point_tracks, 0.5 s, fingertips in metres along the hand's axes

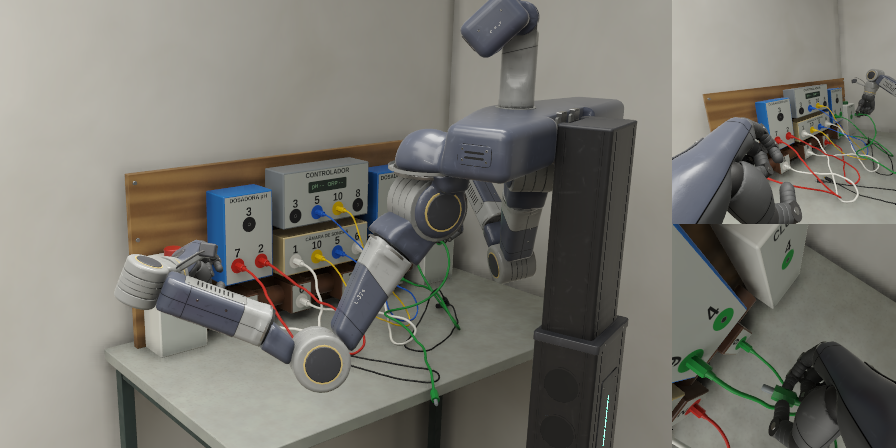R 231 46 2105, -66 75 -4, 47 45 76, 2, tips 18 34 106, 18 58 108, 6 45 63, -10 44 55, -23 42 50. L -201 101 1445, 49 50 71, 19 74 -65, 13, tips 17 -27 106, 17 -67 107, 6 -43 74, -10 -40 66, -22 -39 60. Base. Camera 769, 1 -97 -26
0: (454.1, 205.9, 2.110)
1: (422.2, 238.6, 2.096)
2: (425.5, 242.4, 2.113)
3 thumb: (0.018, 0.034, 0.106)
4 index: (0.018, 0.058, 0.108)
5 middle: (0.006, 0.045, 0.063)
6 ring: (-0.010, 0.044, 0.055)
7 little: (-0.023, 0.042, 0.050)
10: (179.5, 247.3, 1.359)
11: (222.9, 286.7, 1.434)
12: (221.1, 272.3, 1.455)
13 thumb: (0.017, -0.027, 0.106)
14 index: (0.017, -0.067, 0.107)
15 middle: (0.006, -0.043, 0.074)
16 ring: (-0.010, -0.040, 0.066)
17 little: (-0.022, -0.039, 0.060)
base: (0.000, 0.000, 0.000)

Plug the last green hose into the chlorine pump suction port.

0: (448.3, 205.7, 2.155)
1: (413.4, 234.8, 2.162)
2: (417.3, 238.5, 2.175)
3 thumb: (0.020, 0.050, 0.098)
4 index: (0.022, 0.041, 0.097)
5 middle: (0.006, 0.046, 0.062)
6 ring: (-0.010, 0.044, 0.054)
7 little: (-0.022, 0.042, 0.050)
10: (179.4, 247.4, 1.359)
11: (222.8, 286.8, 1.434)
12: (221.0, 272.4, 1.455)
13 thumb: (0.016, -0.028, 0.106)
16 ring: (-0.010, -0.040, 0.065)
17 little: (-0.021, -0.039, 0.060)
